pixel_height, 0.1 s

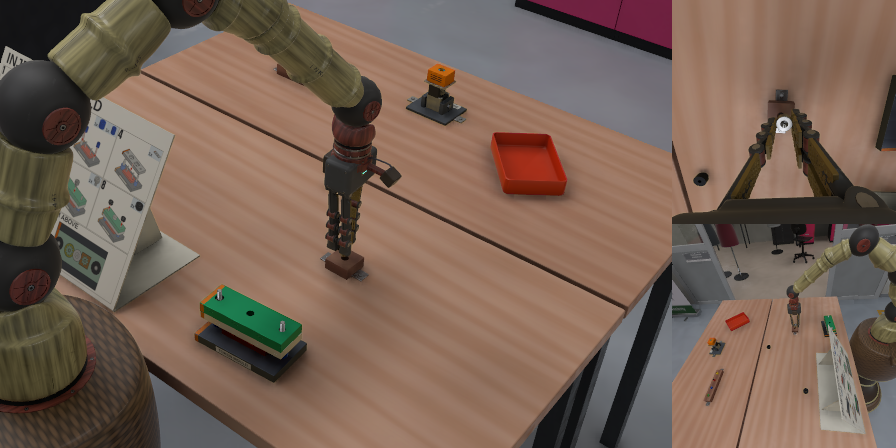R 71 1028 1310, -1 100 -1, -55 -1 -84, 24. Base. Camera 1100, 3 61 80, 100 -5 0

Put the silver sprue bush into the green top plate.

R334234098500500500476
